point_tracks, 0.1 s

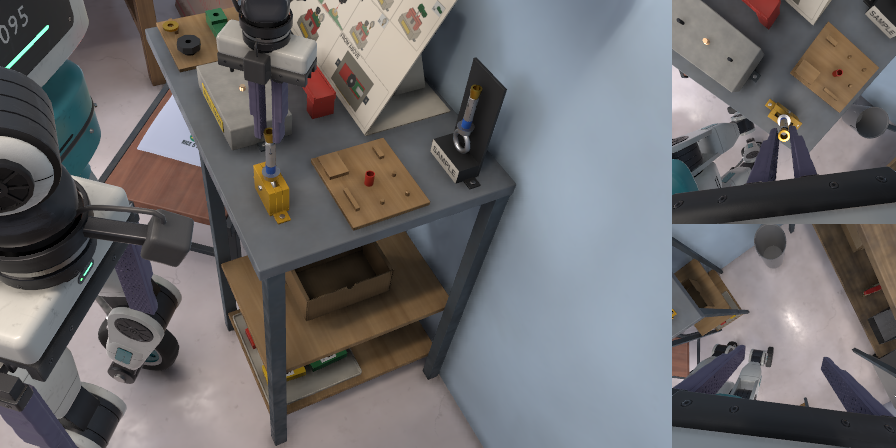R -193 120 531, -6 63 77, -26 74 -62, 128. L -102 -144 979, -6 63 77, 95 28 -16, 18. Base. Camera 831, 6 -63 -77
0: (63.9, 288.1, 0.438)
1: (143.0, 295.7, 0.577)
2: (56.3, 453.6, 0.485)
10: (266.6, 64.9, 0.886)
11: (280.1, 132.6, 0.976)
12: (257.2, 126.2, 0.982)
base: (0.000, 0.000, 0.000)

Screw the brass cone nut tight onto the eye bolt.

0: (63.6, 287.7, 0.438)
1: (142.7, 295.4, 0.577)
2: (55.9, 453.3, 0.484)
10: (266.7, 65.5, 0.887)
11: (277.6, 133.9, 0.975)
12: (259.8, 125.8, 0.984)
